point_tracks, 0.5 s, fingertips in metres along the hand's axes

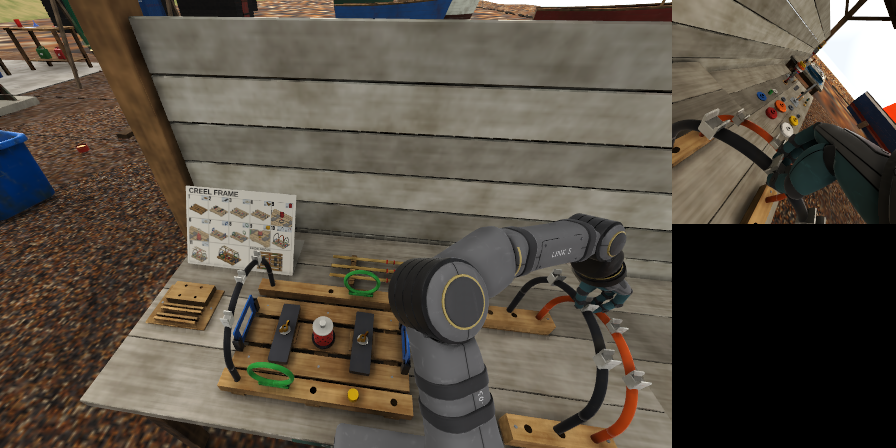R 508 164 554, 0 76 65, 99 8 -10, 13, tips 13 26 104, 20 51 105, 6 51 105. Base. Camera 815, 0 -76 -65
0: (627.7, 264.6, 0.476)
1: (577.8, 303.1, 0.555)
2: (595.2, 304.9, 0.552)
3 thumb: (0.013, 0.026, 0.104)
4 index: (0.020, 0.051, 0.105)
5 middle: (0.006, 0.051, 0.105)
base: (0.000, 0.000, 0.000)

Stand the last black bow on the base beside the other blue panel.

0: (541.2, 249.0, 0.485)
1: (507.6, 289.4, 0.564)
2: (517.9, 290.4, 0.562)
3 thumb: (0.015, 0.048, 0.096)
4 index: (0.018, 0.040, 0.101)
5 middle: (0.004, 0.041, 0.101)
